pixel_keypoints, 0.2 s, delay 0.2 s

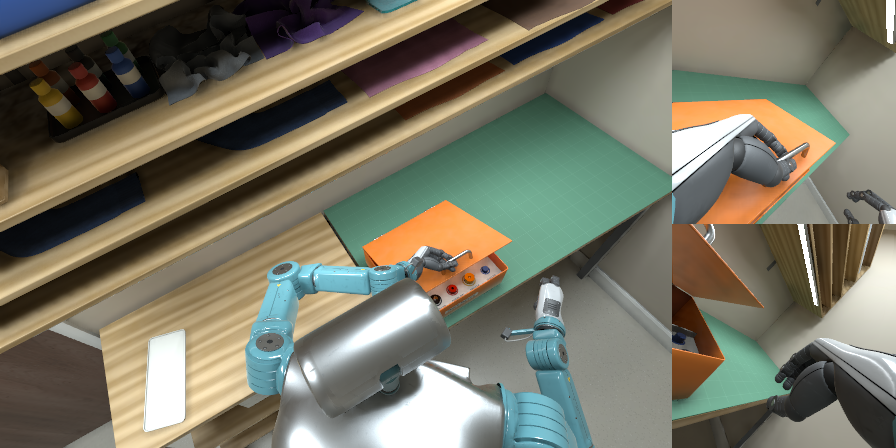R 556 182 1013, 37 -2 93, 25 -96 -12, 21, tips 15 29 124, 21 65 126, 4 65 125. L 312 108 1004, 97 22 11, -4 60 -80, 0, tips 19 -47 121, 17 -56 123, 5 -39 120. Base. Camera 1178, -16 -54 -83

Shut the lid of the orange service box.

R711613502701611502707586501t500500500i500499501m500500500 L574547510616564514614556514t501473485i502516493m500500500 B500500500
